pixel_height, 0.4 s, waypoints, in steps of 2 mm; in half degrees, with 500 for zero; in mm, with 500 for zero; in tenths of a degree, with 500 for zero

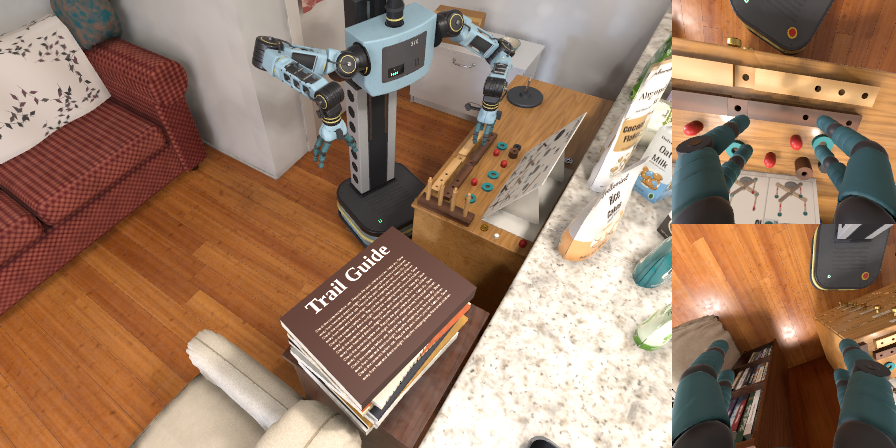R -79 981 1108, 0 100 0, 86 0 51, 112, tips 19 -66 131, 19 66 131, -19 66 131, -19 -66 131. L 495 1185 1396, -1 100 0, 48 0 88, 69, tips 19 42 131, 19 -44 131, -19 -44 131, -19 44 132. Base. Camera 1972, -6 77 63, 100 8 0

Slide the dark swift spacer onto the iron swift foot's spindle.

R334152496500500500500 L506137386499500499470t500488500i500518500m500518500r500482500 B500500500
